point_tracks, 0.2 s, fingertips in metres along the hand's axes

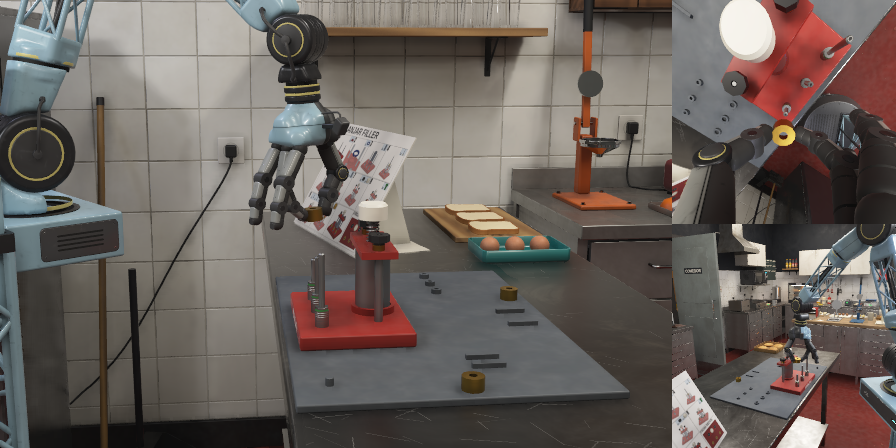R -41 -31 1480, 8 98 20, -78 19 -60, 25, tips 0 -26 175, 30 94 177, 0 22 178, -30 95 176. Base. Camera 465, 0 -98 -20
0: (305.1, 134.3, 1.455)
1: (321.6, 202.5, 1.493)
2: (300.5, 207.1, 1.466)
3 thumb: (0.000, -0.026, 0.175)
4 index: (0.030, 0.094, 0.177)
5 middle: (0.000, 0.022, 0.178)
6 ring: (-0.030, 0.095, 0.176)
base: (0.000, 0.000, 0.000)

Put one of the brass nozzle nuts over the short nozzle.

0: (305.3, 158.1, 1.463)
1: (317.7, 226.2, 1.497)
2: (303.6, 229.5, 1.479)
3 thumb: (0.000, -0.013, 0.171)
5 middle: (0.000, 0.001, 0.169)
